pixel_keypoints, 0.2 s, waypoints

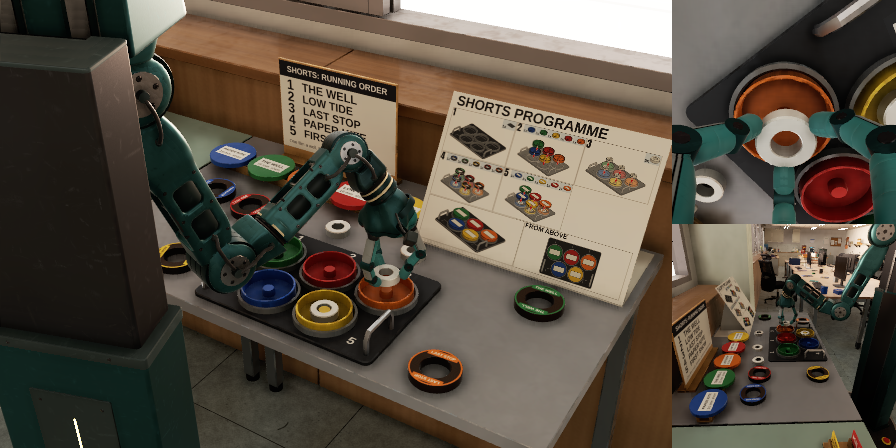R 89 82 1537, 2 85 53, -99 -6 14, 44, tips 0 -28 152, 27 16 152, -27 16 152. Base. Camera 954, -2 -85 -53

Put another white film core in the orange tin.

R551490504564578505537574504t500511496i486492494m514491494 B500500500
